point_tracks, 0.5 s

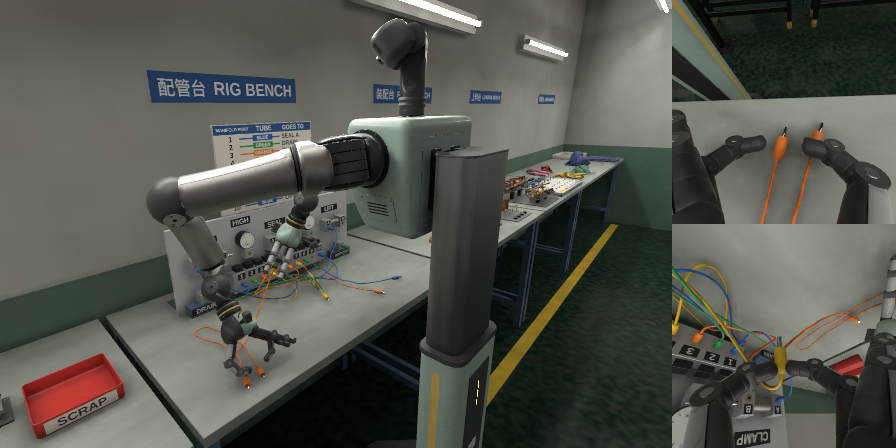R -195 133 1149, -44 88 16, 9 22 -97, 7, tips 0 -16 130, 23 97 134, 0 9 131, -23 104 128. L -193 360 912, 53 82 -20, -73 33 -60, 36, tips 0 28 129, 23 -103 129, 0 -26 131, -23 -103 129. Base. Camera 637, -2 -96 -29
0: (289.5, 231.6, 1.130)
1: (273.8, 263.5, 1.162)
2: (273.1, 266.3, 1.136)
3: (0.000, -0.016, 0.130)
4: (0.023, 0.097, 0.134)
5: (0.000, 0.009, 0.131)
6: (-0.023, 0.104, 0.128)
10: (235.6, 324.2, 0.936)
11: (248.7, 372.5, 0.895)
12: (267.8, 360.0, 0.929)
13: (0.000, 0.028, 0.129)
14: (0.023, -0.103, 0.129)
15: (0.000, -0.026, 0.131)
16: (-0.023, -0.103, 0.129)
base: (0.000, 0.000, 0.000)

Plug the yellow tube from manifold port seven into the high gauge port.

0: (287.1, 228.0, 1.133)
1: (270.4, 257.0, 1.177)
2: (273.3, 260.7, 1.164)
3: (0.000, 0.003, 0.117)
4: (0.023, 0.100, 0.131)
5: (0.000, -0.017, 0.110)
10: (235.5, 324.2, 0.936)
11: (248.6, 372.5, 0.895)
12: (267.7, 359.9, 0.929)
13: (0.000, 0.029, 0.129)
15: (0.000, -0.027, 0.131)
